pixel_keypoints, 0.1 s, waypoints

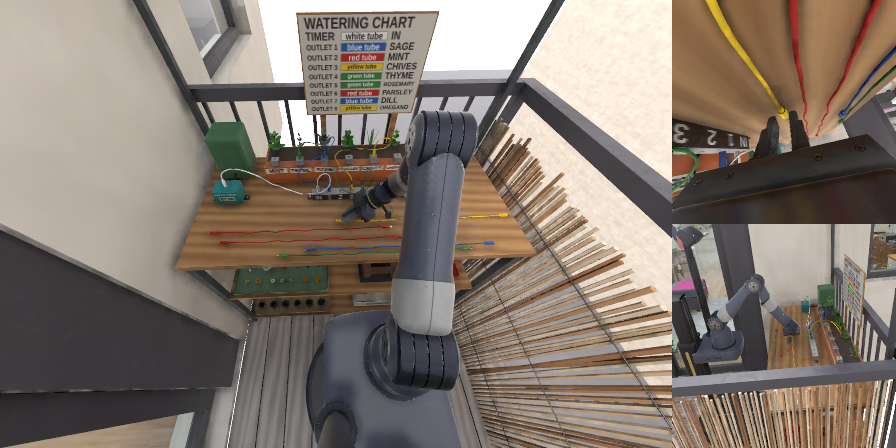R 33 -25 841, -71 44 55, 4 81 -59, 18. Base. Camera 697, 0 -58 -81

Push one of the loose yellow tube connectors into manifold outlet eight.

R530469513506486512506498513 B500500500
